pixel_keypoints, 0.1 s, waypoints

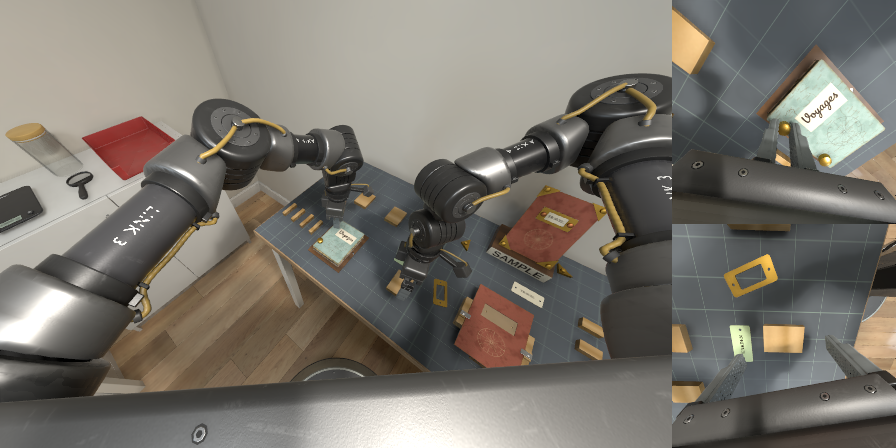R 183 132 576, 0 62 79, -42 72 -56, 110. L 5 -7 723, 0 62 79, -18 77 -61, 16. Base. Camera 606, 0 -62 -79

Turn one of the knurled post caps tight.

R583538500 L501456502498499508504492495 B500500499
